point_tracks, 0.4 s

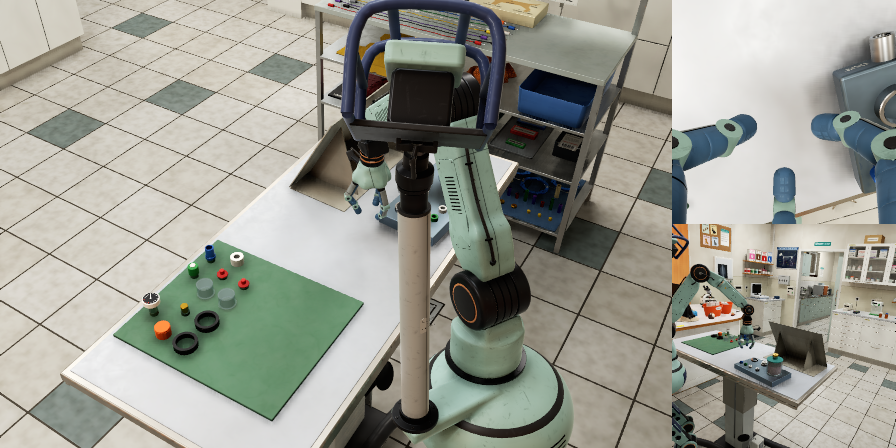R 89 -39 1794, 2 76 65, 100 -6 5, 46, tips 0 -31 146, 27 15 146, -27 16 146. Base. Camera 1225, 0 -76 -64
0: (370.9, 169.4, 1.716)
1: (357.1, 208.3, 1.792)
2: (382.9, 206.7, 1.795)
3: (0.000, -0.031, 0.146)
4: (0.027, 0.015, 0.146)
5: (-0.027, 0.016, 0.146)
base: (0.000, 0.000, 0.000)

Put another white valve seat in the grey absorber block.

0: (329.1, 184.7, 1.682)
1: (316.6, 224.8, 1.755)
2: (342.9, 221.7, 1.763)
